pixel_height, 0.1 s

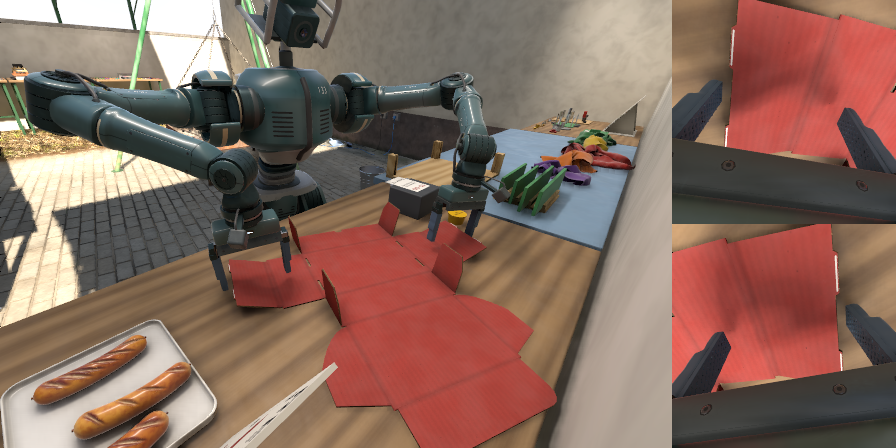R -141 367 482, 8 100 4, -92 9 -38, 110. L 297 364 662, -8 100 -4, -92 -9 -38, 110. Base. Camera 398, 2 46 89, 100 -3 0

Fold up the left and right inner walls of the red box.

R260276023500500498500 L447236025500500501500 B500500500
